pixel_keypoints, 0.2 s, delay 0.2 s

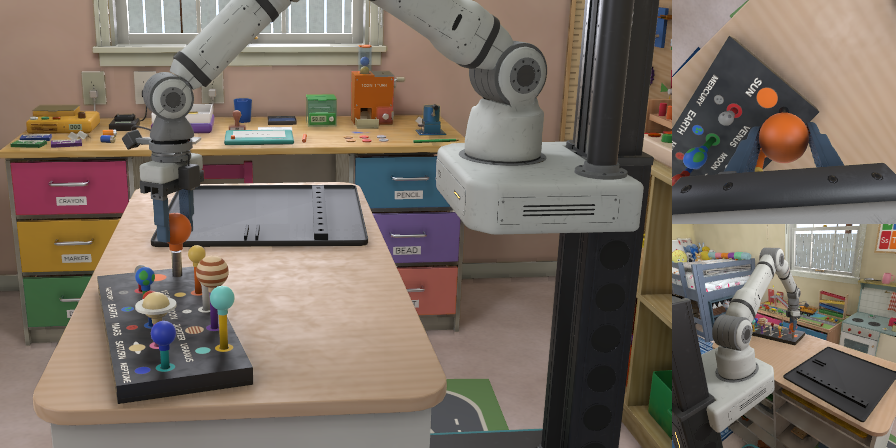R -269 9 1455, 0 96 30, 46 -26 85, 52. Base. Camera 553, 1 -95 -30

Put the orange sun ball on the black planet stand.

R335403500319509518360506484 B500500500
